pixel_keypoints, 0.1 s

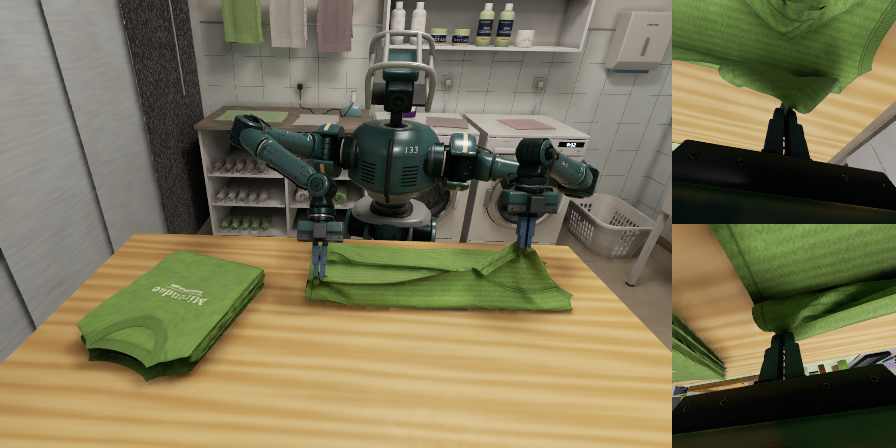R -40 115 930, -3 99 -12, 100 3 -1, 4. L 440 43 904, -2 98 19, 100 2 -2, 4. Base. Camera 621, 2 -89 -46

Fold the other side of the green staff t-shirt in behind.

R484495512480568509486568509 L687449524688523525674523525 B500500500
